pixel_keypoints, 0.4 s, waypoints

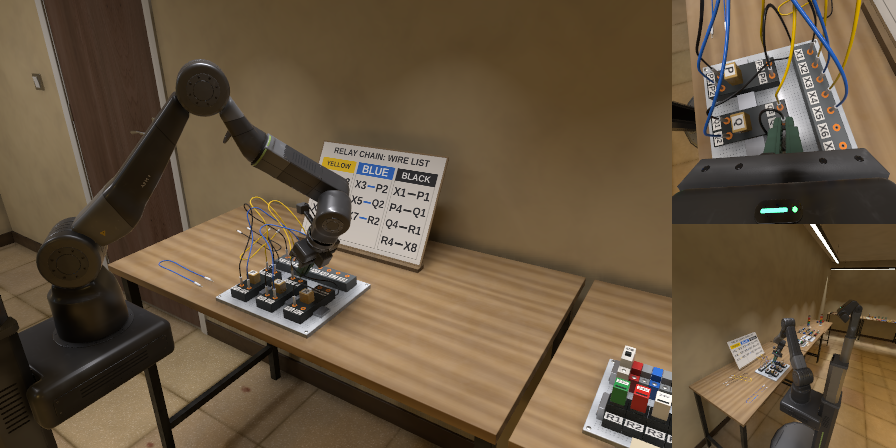R -82 116 1281, -35 62 71, 72 -30 62, 5. Base. Camera 677, -5 -92 -39

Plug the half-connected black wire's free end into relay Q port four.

R482528502463572503469569500 B500500500
